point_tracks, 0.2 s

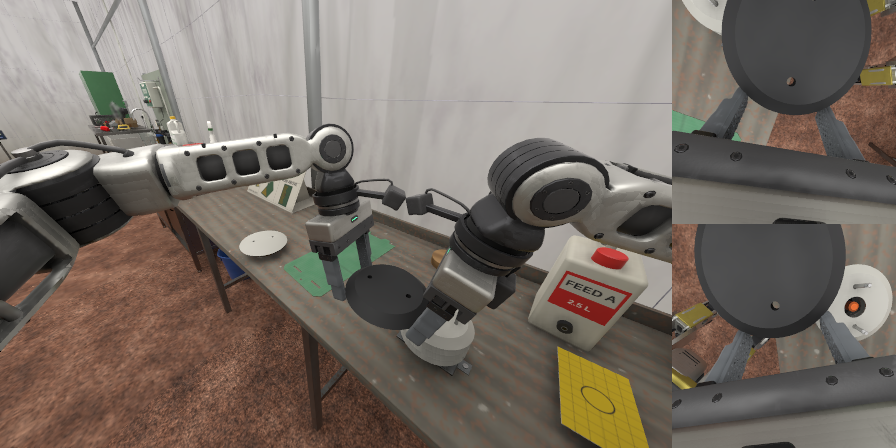R 129 125 316, -21 77 60, 60 -39 70, 74. L 30 90 379, 20 92 32, -59 38 -72, 75. Base. Camera 459, 0 -88 -48
0: (476.3, 252.9, 0.244)
1: (414.5, 336.4, 0.283)
2: (435.5, 291.3, 0.349)
10: (338.6, 209.0, 0.340)
11: (336.3, 292.9, 0.345)
12: (366.2, 261.9, 0.413)
base: (0.000, 0.000, 0.000)

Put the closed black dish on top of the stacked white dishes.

0: (503.3, 244.0, 0.258)
1: (439.4, 322.8, 0.299)
2: (456.4, 283.2, 0.363)
10: (369.6, 205.1, 0.354)
11: (367.2, 285.4, 0.360)
12: (392.4, 257.3, 0.425)
